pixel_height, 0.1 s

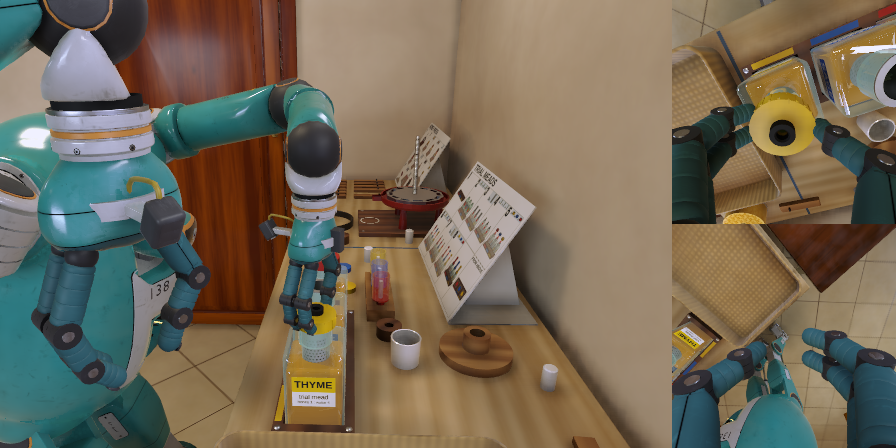R -148 207 303, 0 100 -1, -67 0 -74, 32, tips 0 -25 145, 12 24 146, -12 24 146. L -29 349 599, 0 100 0, 44 0 90, 49, tips 0 33 145, 12 -32 146, -12 -33 146. Base. Camera 544, 0 34 94, 100 0 0

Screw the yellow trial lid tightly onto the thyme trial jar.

R138346337500500500501t500501500i500500500m500500500 L314311195500505500485t500471490i500522494m500524494
